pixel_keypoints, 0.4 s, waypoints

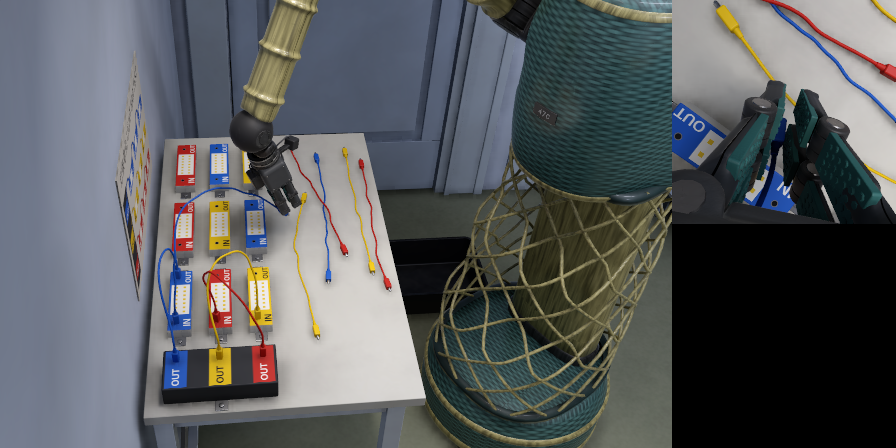R -108 -50 1716, 26 58 77, 49 61 -62, 11. Camera 1219, 4 -73 -68

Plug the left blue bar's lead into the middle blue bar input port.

R446408498438470487443479490
